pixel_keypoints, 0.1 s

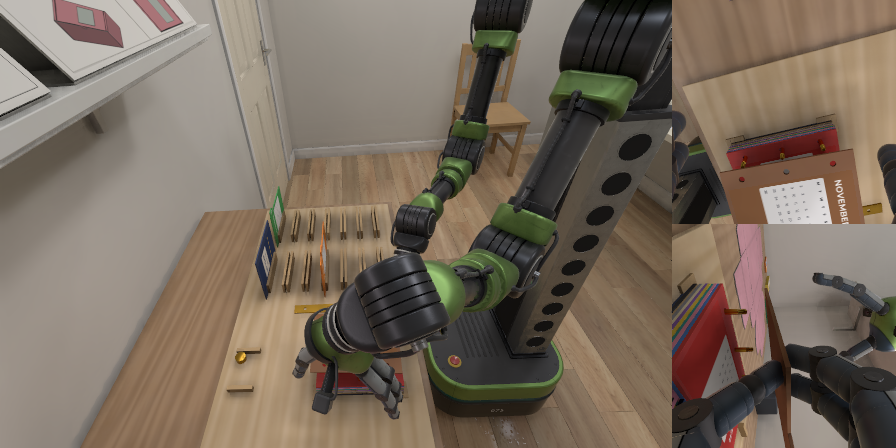R 99 182 650, -37 59 -72, 0 -77 -64, 0, tips 0 -7 144, 12 7 146, -12 7 146. L 13 235 492, 7 77 63, -94 -16 31, 126, tips 0 75 145, 12 -74 147, -12 -74 147. Base. Camera 1452, -7 -78 -62

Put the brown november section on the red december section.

R564574500549645501551636501t500518490i500484492m500485493 L502671500 B500500500
